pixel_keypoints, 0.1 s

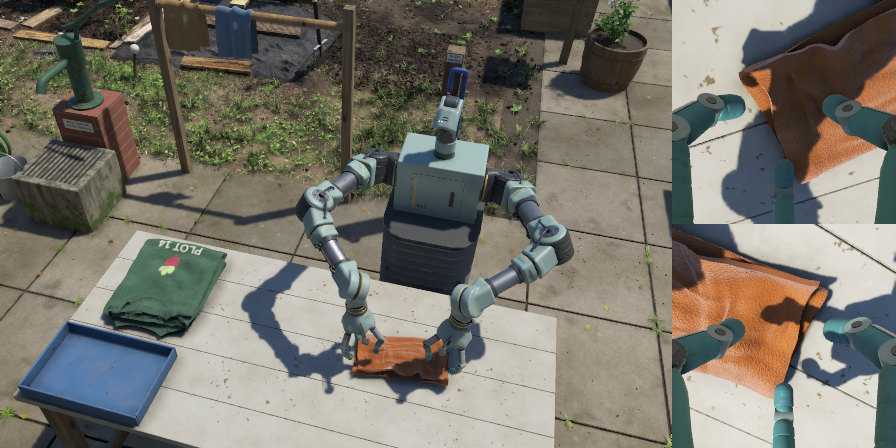R 73 354 1772, 10 80 59, -94 -11 32, 70, tips 0 -43 147, 37 22 146, -37 21 147. L 307 380 1746, -16 77 62, -99 -15 -7, 70, tips 0 43 146, 37 -21 146, -37 -21 146. Base. Camera 1523, 1 -73 -68

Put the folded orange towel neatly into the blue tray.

R519638507540681511506677509t500500500i500500500m500500500 L620658507591691511624700509t500500500i501500500m500500500 B500500500
